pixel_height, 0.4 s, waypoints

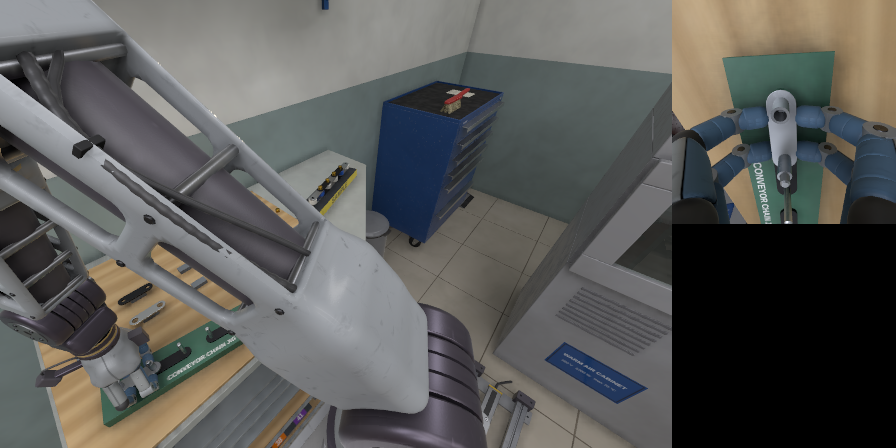R -379 574 210, -1 100 1, -59 -1 81, 19, tips 18 -19 130, 18 16 130, -18 17 130, -18 -18 130. Base. Camera 604, 0 65 76, 100 0 0

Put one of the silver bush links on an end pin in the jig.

R141378030500500500501t500499500i500501500m500501500r500499500 B500501500
